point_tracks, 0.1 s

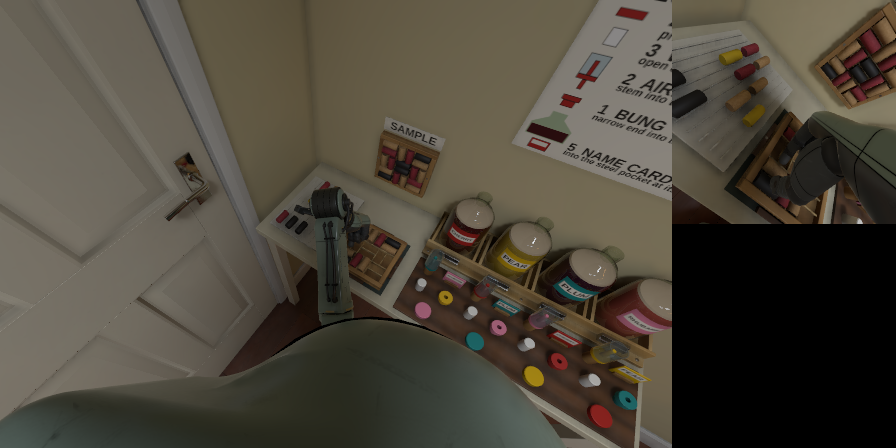R 36 67 875, 1 79 61, 54 -52 66, 10, tips 20 35 149, 21 77 150, 8 52 86, -13 48 77. Base. Head 21 55. Camera 802, 0 -57 -82
0: (347.8, 213.0, 0.801)
1: (344.5, 248.3, 0.864)
2: (349.7, 242.5, 0.885)
3: (0.020, 0.035, 0.149)
4: (0.021, 0.077, 0.150)
5: (0.008, 0.052, 0.086)
6: (-0.013, 0.048, 0.077)
base: (0.000, 0.000, 0.000)
head: (0.372, 0.959)

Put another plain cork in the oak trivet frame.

0: (347.4, 210.6, 0.794)
1: (344.4, 246.2, 0.858)
2: (349.4, 240.3, 0.879)
3: (0.020, 0.036, 0.149)
5: (0.008, 0.053, 0.090)
6: (-0.013, 0.049, 0.080)
